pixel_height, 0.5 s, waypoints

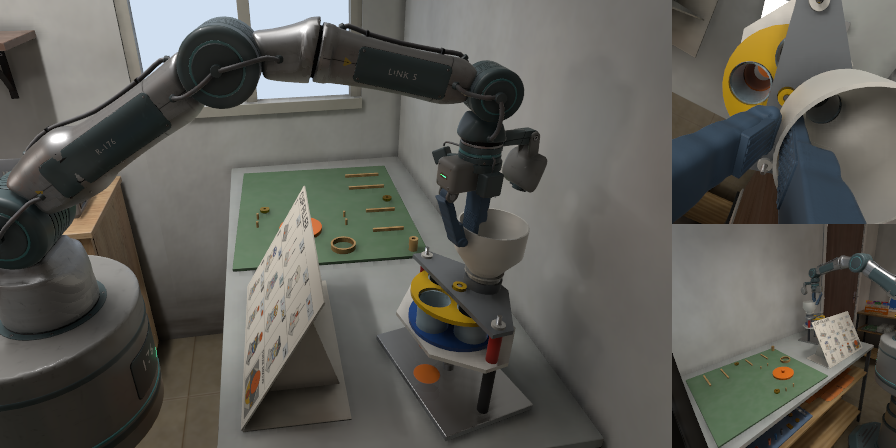R 209 434 712, -4 100 -2, 93 4 37, 5. Base. Camera 733, -1 49 87, 100 1 0

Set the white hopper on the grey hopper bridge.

R463244291499500500514 B500500500
